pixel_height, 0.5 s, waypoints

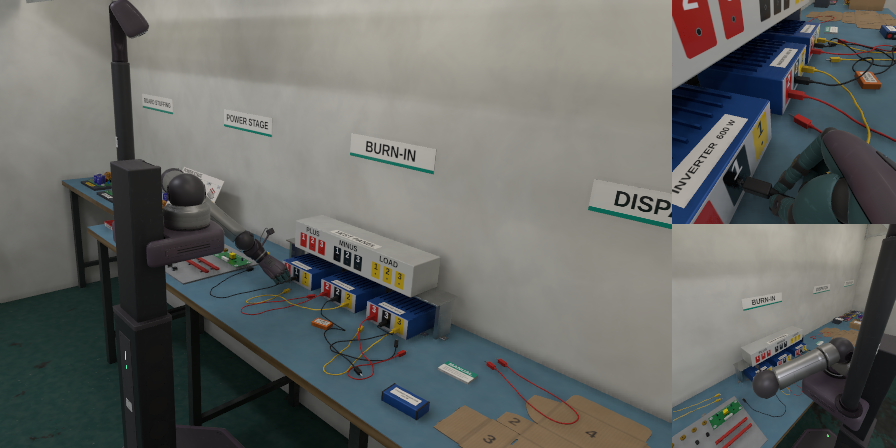R -150 858 1983, 41 82 40, 69 1 -73, 0, tips 15 40 124, 16 54 126, 7 43 69, -10 40 61, -21 40 55. Base. Camera 887, 2 29 96, 100 -5 0

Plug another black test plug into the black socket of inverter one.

R289277032500500500500t503522491i504477489m500501495r500501496l499501496 B500500500
